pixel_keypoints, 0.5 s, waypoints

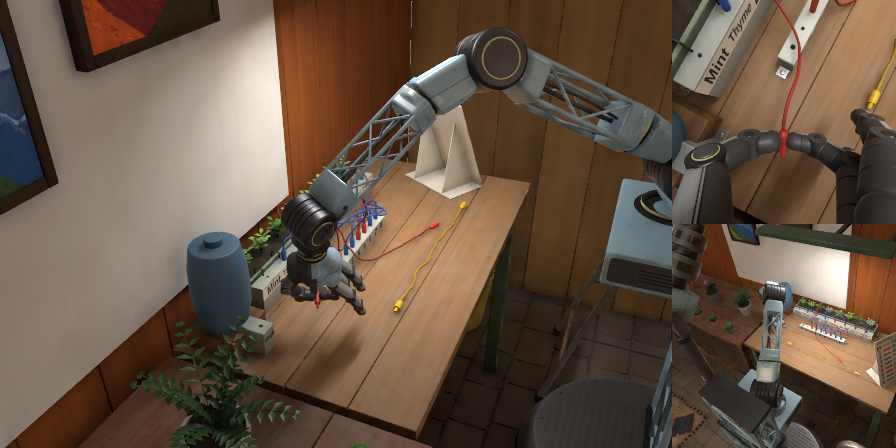R -40 164 1404, 4 61 79, 100 -3 -3, 5, tips 0 -16 157, 30 96 176, 0 12 159, -30 94 176. Base. Camera 1750, -3 -86 -51

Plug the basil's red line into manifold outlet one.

R483573524483573539490574539t500512493i500501500m500480488r500500500 B500500500
